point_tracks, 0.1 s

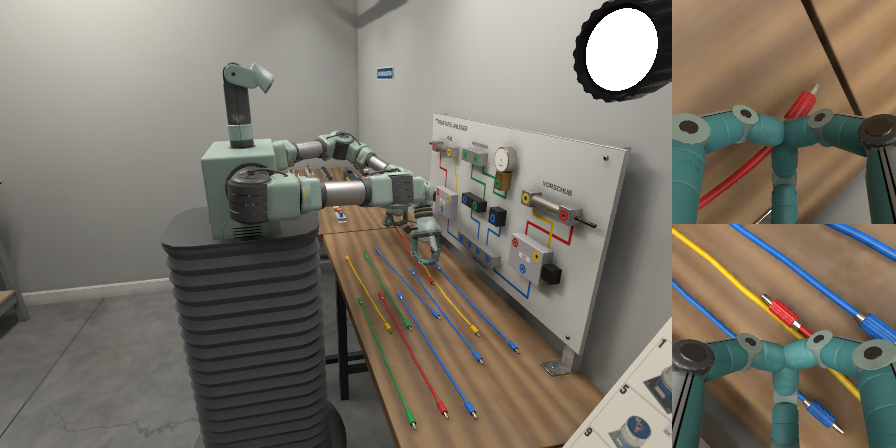R 299 127 1218, 12 99 -12, -14 14 98, 0, tips 0 -6 134, 6 3 135, -4 4 135. L 224 0 1550, -4 66 75, -15 -75 65, 0, tips 0 7 133, 8 -3 133, -8 -4 133. Base. Camera 610, -4 -93 -35
0: (424.4, 225.8, 1.233)
1: (431.0, 263.2, 1.208)
2: (428.6, 263.4, 1.228)
3: (0.000, -0.006, 0.134)
4: (0.006, 0.003, 0.135)
5: (-0.004, 0.004, 0.135)
10: (395.6, 201.9, 1.460)
11: (390.2, 221.0, 1.557)
12: (391.5, 224.8, 1.544)
13: (0.000, 0.007, 0.133)
14: (0.008, -0.003, 0.133)
15: (-0.008, -0.004, 0.133)
base: (0.000, 0.000, 0.000)

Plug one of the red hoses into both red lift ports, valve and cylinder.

0: (424.3, 224.2, 1.232)
1: (430.9, 261.7, 1.207)
2: (428.5, 261.9, 1.227)
3: (0.000, -0.005, 0.132)
4: (0.004, 0.001, 0.132)
5: (-0.004, 0.002, 0.132)
10: (395.8, 202.0, 1.460)
11: (389.8, 219.2, 1.564)
12: (392.2, 226.8, 1.537)
13: (0.000, -0.013, 0.114)
14: (-0.019, 0.011, 0.103)
15: (0.018, 0.011, 0.103)
